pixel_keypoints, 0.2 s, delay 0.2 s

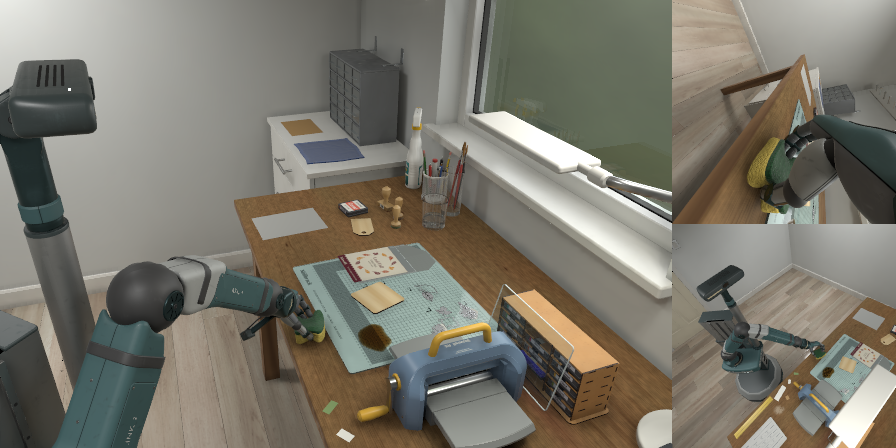R -68 233 1305, 51 68 52, -18 -51 84, 53, tips 15 13 124, 20 82 125, 4 81 125. Camera 851, -1 -88 -47

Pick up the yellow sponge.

R441598497473660500469634493t500503500i500496500m500498500
